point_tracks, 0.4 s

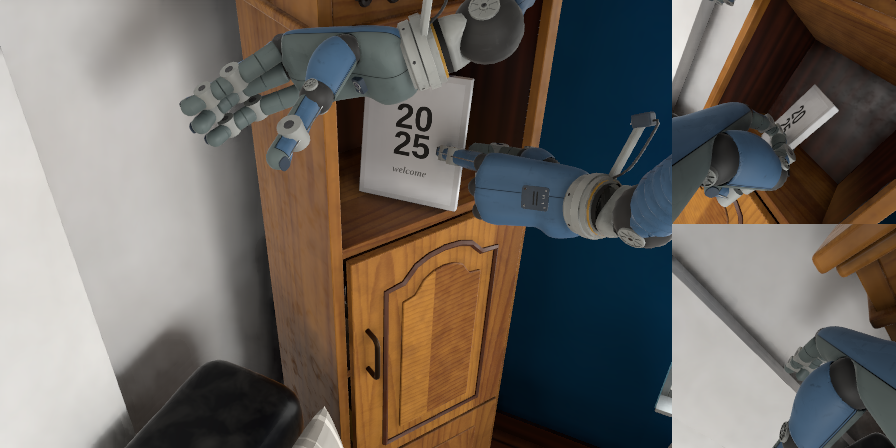R -114 -112 771, -69 67 -26, -63 -38 68, 154, tips 26 -17 196, 37 167 199, 7 168 200, -22 168 194. L 280 -94 1107, 11 -19 98, 99 4 -10, 0, tips 56 -123 151, 50 -175 194, 9 -65 103, -18 -60 95. Camera 677, -4 -81 -59
0: (309.5, 64.7, 0.803)
1: (279.8, 149.7, 0.712)
2: (201.2, 107.9, 0.830)
3: (0.026, -0.017, 0.196)
4: (0.037, 0.167, 0.199)
5: (0.007, 0.168, 0.200)
6: (-0.022, 0.168, 0.194)
10: (512.8, 175.4, 0.990)
11: (507.6, 167.4, 1.106)
12: (495.5, 167.1, 1.108)
13: (0.056, -0.123, 0.151)
14: (0.050, -0.175, 0.194)
15: (0.009, -0.065, 0.103)
16: (-0.018, -0.060, 0.095)

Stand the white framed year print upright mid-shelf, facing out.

0: (309.3, 64.9, 0.802)
1: (279.6, 150.0, 0.712)
2: (201.0, 107.9, 0.829)
10: (530.4, 163.0, 1.018)
11: (522.2, 155.8, 1.135)
12: (510.3, 155.7, 1.136)
13: (0.056, -0.124, 0.152)
14: (0.050, -0.176, 0.194)
15: (0.010, -0.065, 0.103)
16: (-0.018, -0.060, 0.094)
